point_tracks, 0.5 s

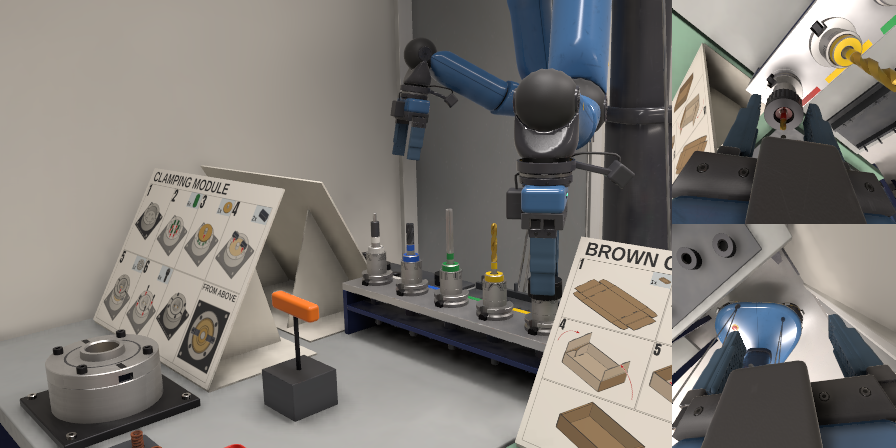R 162 -166 1680, -13 98 17, -24 -20 95, 94. L 265 69 921, 5 98 20, 34 -21 92, 49. Base. Camera 427, -5 -98 -21
0: (412.7, 99.3, 1.660)
1: (413.4, 154.0, 1.626)
2: (397.1, 149.0, 1.735)
10: (544.5, 183.7, 0.897)
11: (545.6, 270.0, 0.953)
12: (541.3, 285.1, 0.889)
base: (0.000, 0.000, 0.000)

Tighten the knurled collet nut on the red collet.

10: (544.4, 183.4, 0.896)
11: (519.0, 272.8, 0.944)
12: (569.2, 281.2, 0.898)
